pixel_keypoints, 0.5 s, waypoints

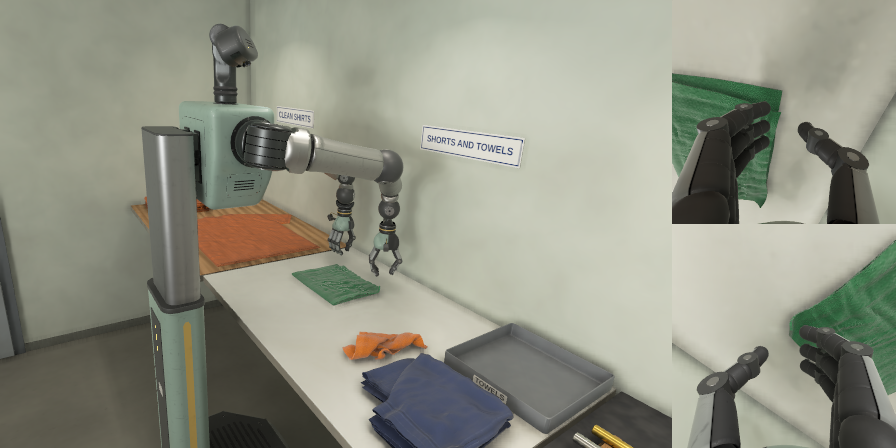R 177 169 1598, -4 96 28, -100 -6 4, 36, tips 0 -28 145, 23 26 147, 0 26 146, -23 26 147. L 27 103 1821, -5 95 30, 78 -15 60, 32, tips 0 26 145, 23 -24 147, 0 -24 146, -23 -24 147. Base. Camera 722, 5 -95 -30

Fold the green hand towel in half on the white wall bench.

R549521500555568500538566500t500500500i500500500m500500500r500500500 L511517488516556490504560488t500500500i500500500m500500500r500500500 B500500500
